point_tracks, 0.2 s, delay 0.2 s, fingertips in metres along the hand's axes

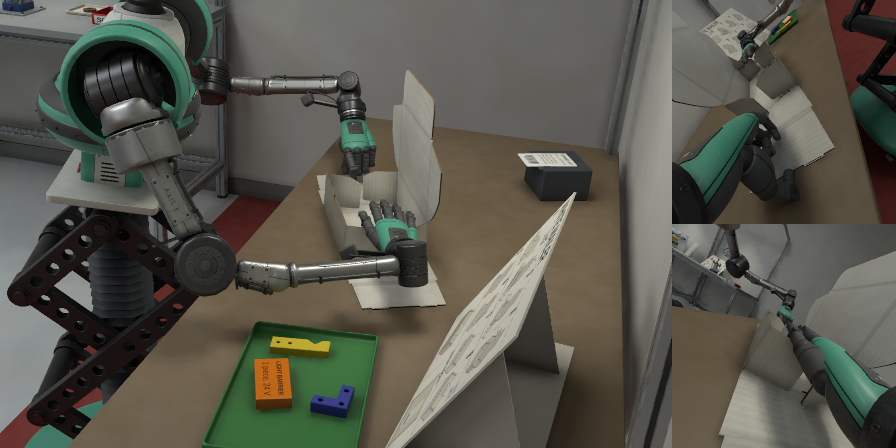R 73 60 1559, -20 46 86, 3 -88 48, 27, tips 50 106 73, 27 143 97, 5 153 102, -18 145 98, -40 124 82. L 29 -99 1899, -3 94 34, -18 -34 92, 31, tips 16 -15 108, 16 -79 108, 6 -44 74, -10 -40 66, -21 -39 60. Base. Camera 748, 4 -90 -44
0: (390.7, 225.7, 1.455)
1: (374.0, 266.5, 1.548)
2: (374.3, 243.9, 1.570)
3 thumb: (0.050, 0.106, 0.073)
4 index: (0.027, 0.143, 0.097)
5 middle: (0.005, 0.153, 0.102)
6 ring: (-0.018, 0.145, 0.098)
7 little: (-0.040, 0.124, 0.082)
10: (349.9, 128.1, 1.858)
11: (345.7, 176.3, 1.922)
12: (350.0, 182.9, 1.876)
13 thumb: (0.016, -0.015, 0.108)
14 index: (0.016, -0.079, 0.108)
15 middle: (0.006, -0.044, 0.074)
16 ring: (-0.010, -0.040, 0.066)
17 little: (-0.021, -0.039, 0.060)
base: (0.000, 0.000, 0.000)

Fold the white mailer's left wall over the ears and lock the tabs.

0: (389.7, 232.3, 1.463)
1: (372.7, 273.3, 1.555)
2: (373.1, 249.3, 1.579)
3 thumb: (0.049, 0.103, 0.078)
4 index: (0.027, 0.144, 0.096)
6 ring: (-0.017, 0.144, 0.098)
7 little: (-0.040, 0.123, 0.085)
10: (351.7, 130.5, 1.854)
11: (347.5, 178.7, 1.918)
12: (351.6, 185.3, 1.872)
13 thumb: (0.015, -0.016, 0.106)
14 index: (0.015, -0.079, 0.108)
base: (0.000, 0.000, 0.001)
